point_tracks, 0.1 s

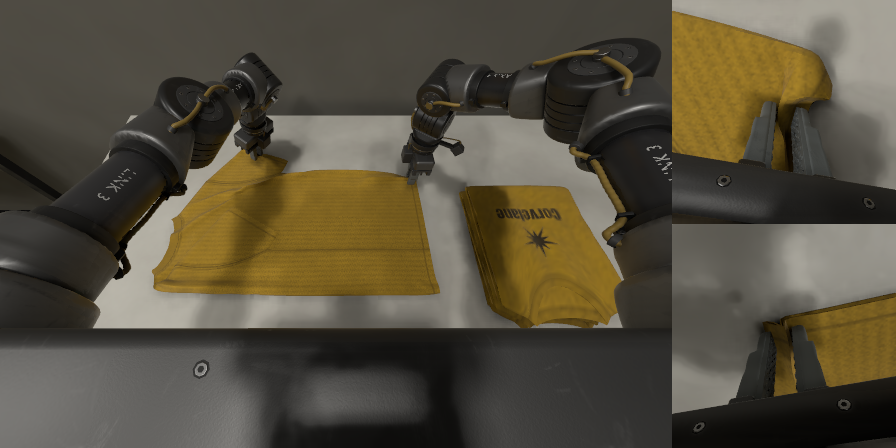R 221 -138 770, 0 49 87, 0 87 -49, 16. L -249 -220 816, -22 35 91, 55 -73 41, 16. Base. Head 0 60. Camera 613, 0 -50 -87
0: (421.5, 146.0, 0.666)
1: (408.9, 171.7, 0.779)
2: (410.7, 181.3, 0.761)
10: (252.9, 126.3, 0.706)
11: (259.4, 149.3, 0.823)
12: (251.7, 156.3, 0.808)
base: (0.000, 0.000, 0.000)
head: (-0.001, 1.050)

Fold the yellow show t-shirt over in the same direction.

0: (421.1, 147.1, 0.667)
1: (408.9, 172.8, 0.780)
2: (410.5, 182.0, 0.762)
10: (252.9, 127.5, 0.709)
11: (259.1, 150.6, 0.825)
12: (252.0, 157.1, 0.811)
